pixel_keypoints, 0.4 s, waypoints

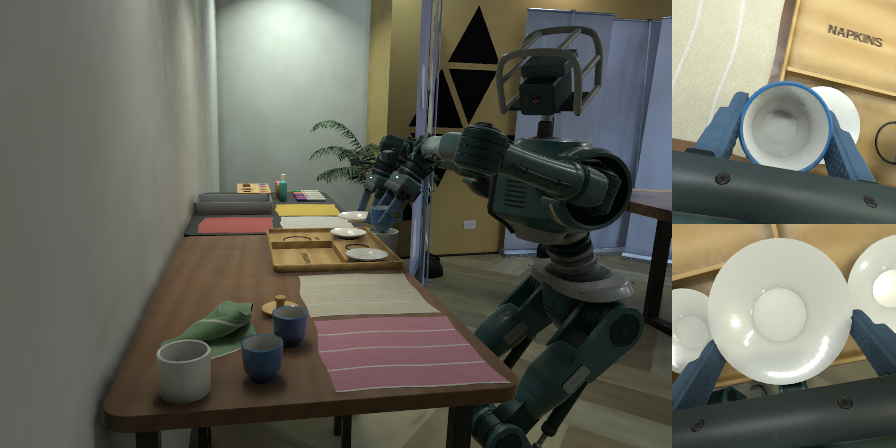R 83 -25 1478, -36 92 14, -17 -22 96, 107. L 108 -15 1277, -58 81 6, -19 -20 96, 61. Base. Camera 1185, 2 -98 -21

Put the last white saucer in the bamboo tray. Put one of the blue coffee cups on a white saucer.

R544444505533508508523495502 L570430500539485497546493504 B500500500
